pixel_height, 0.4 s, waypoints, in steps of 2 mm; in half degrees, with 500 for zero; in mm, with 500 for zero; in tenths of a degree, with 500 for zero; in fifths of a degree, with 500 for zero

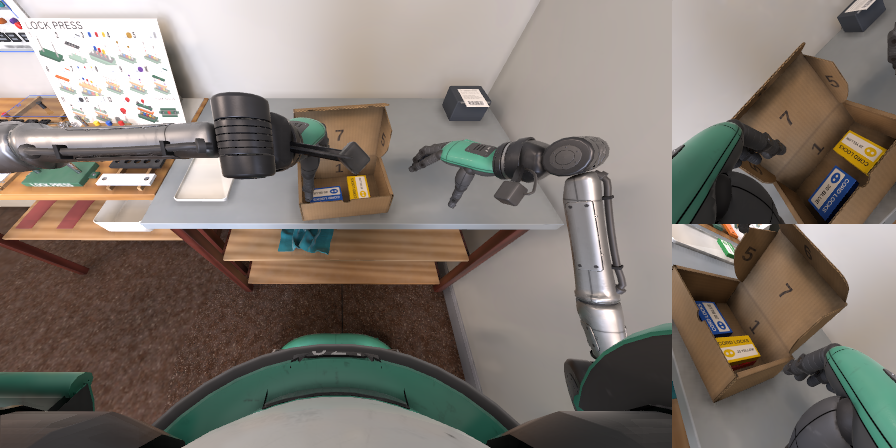R 214 371 340, -14 97 18, -64 -23 73, 96, tips 15 -12 123, 21 103 125, 4 106 126, -12 107 121, -28 103 103. L -37 304 315, 5 98 20, -23 21 -95, 95, tips 16 9 124, 21 -98 126, 4 -104 125, -12 -104 122, -28 -102 103. Base. Head 0 52. Camera 1307, 0 85 53, 100 0 0

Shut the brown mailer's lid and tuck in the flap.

R432183468500500500500t500501500i499502499m500500500r499499500l500502499 L316168501499500500501t500499500i500496499m500500500r500500500l500500500 B520401600 E499499
